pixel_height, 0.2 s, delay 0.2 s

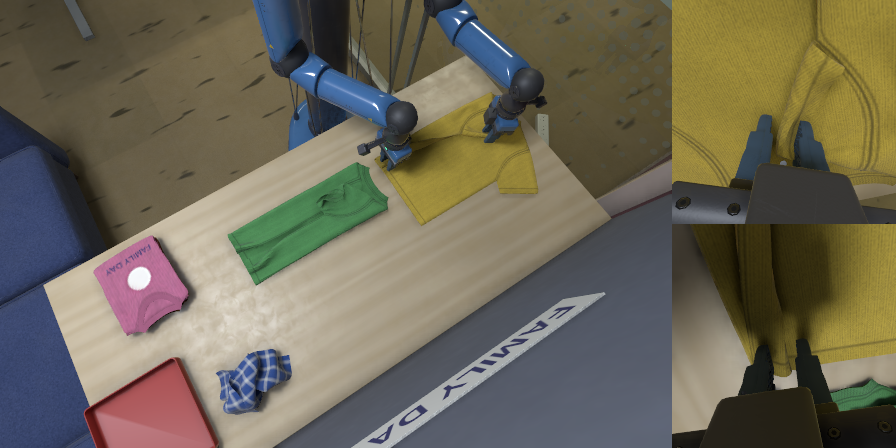R 147 970 480, 0 100 0, 52 0 -85, 24. L 447 970 568, 0 100 0, -3 0 100, 24. Base. Camera 993, 0 96 29, 100 0 0

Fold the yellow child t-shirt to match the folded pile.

R390165023500500500500 L489138023500500500500
